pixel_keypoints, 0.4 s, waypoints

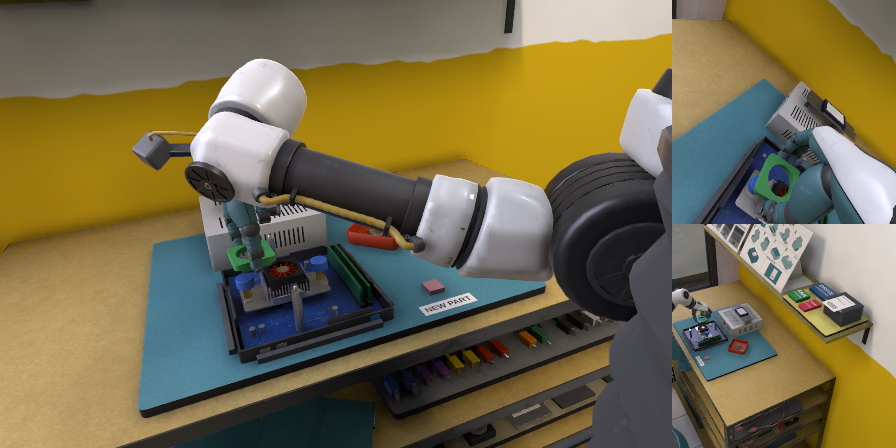R -115 35 552, 6 90 42, -41 -36 84, 49, tips 15 13 124, 24 77 125, 7 78 125, -10 43 56, -22 42 50. Base. Camera 356, -7 -90 -42

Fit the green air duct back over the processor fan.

R432418517448558527440531506t501513499i499493499m500494498r500500500l501499500 B500500500
